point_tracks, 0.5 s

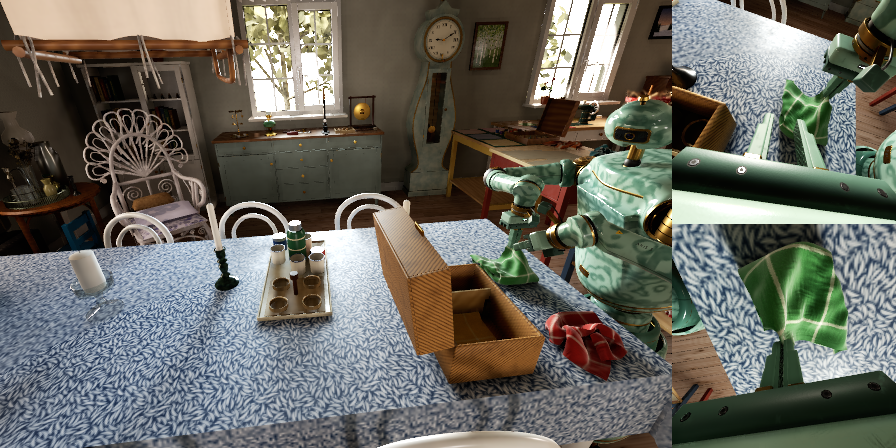R 631 71 1131, 0 90 44, -99 7 -15, 2. L 555 65 939, -16 25 95, 97 -13 20, 28. Base. Camera 683, -3 -90 -44
0: (520.2, 212.3, 1.079)
1: (514.3, 242.8, 1.133)
2: (508.7, 243.2, 1.130)
10: (555.7, 236.5, 0.825)
11: (529.0, 243.9, 0.944)
12: (515.3, 246.1, 0.934)
base: (0.000, 0.000, 0.000)

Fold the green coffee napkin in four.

0: (520.8, 190.0, 1.059)
1: (512.8, 222.2, 1.112)
2: (507.6, 222.3, 1.109)
10: (555.9, 236.6, 0.824)
11: (529.2, 243.9, 0.944)
12: (515.4, 246.2, 0.934)
